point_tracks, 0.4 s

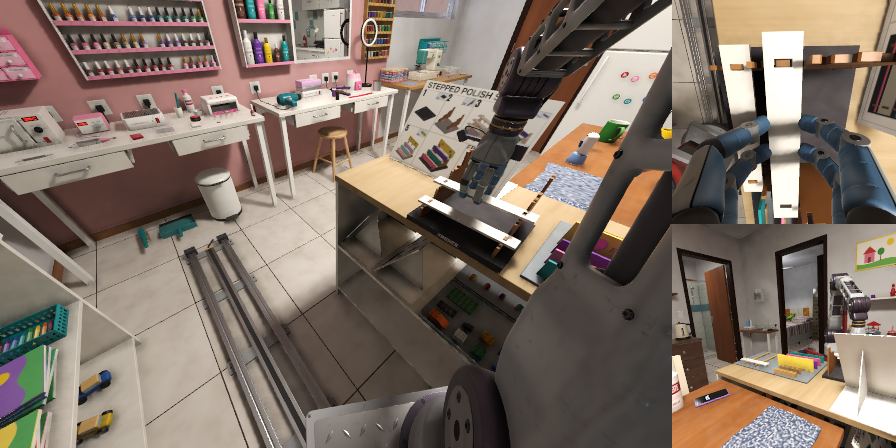R 350 -79 564, 1 76 65, 75 -43 49, 29, tips 18 -22 146, 18 23 146, -18 23 146, -18 -22 146. Base. Camera 407, 0 -75 -66
0: (496.2, 144.7, 0.485)
1: (469.7, 195.3, 0.552)
2: (478.4, 188.2, 0.576)
3: (0.018, -0.022, 0.146)
4: (0.018, 0.023, 0.146)
5: (-0.018, 0.023, 0.146)
6: (-0.018, -0.022, 0.146)
base: (0.000, 0.000, 0.000)

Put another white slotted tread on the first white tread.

0: (495.4, 146.3, 0.488)
1: (470.4, 195.4, 0.558)
2: (476.5, 190.5, 0.574)
3: (0.018, 0.010, 0.129)
4: (0.018, -0.022, 0.119)
5: (-0.018, -0.023, 0.118)
6: (-0.018, 0.024, 0.118)
